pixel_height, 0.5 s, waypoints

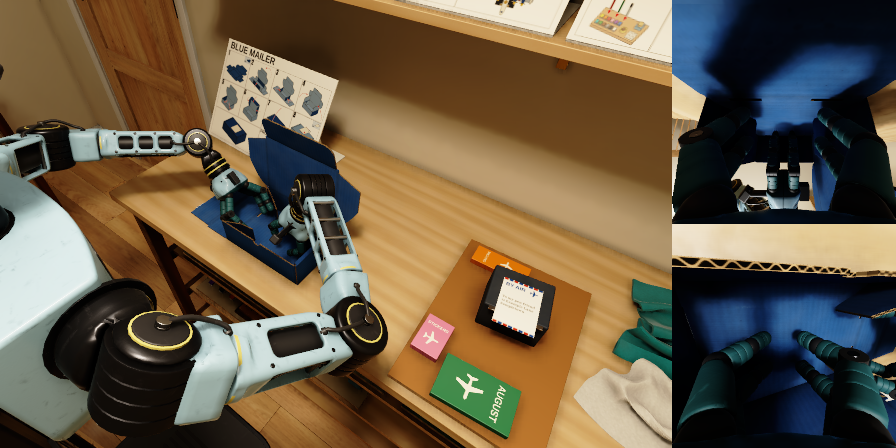R -102 718 632, -30 93 22, -75 -37 55, 26, tips 18 -21 131, 19 21 131, -19 21 131, -19 -21 131. L -196 711 703, 57 71 -42, 60 0 80, 70, tips 18 43 131, 19 -43 131, -19 -43 131, -19 44 132. Base. Camera 743, 1 72 69, 100 -2 0

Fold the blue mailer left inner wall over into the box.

R288242016501500500510t500490501i500500500m500501500r500494502 L232202037498498501454t500476500i500523500m500524500r500478499 B500500500
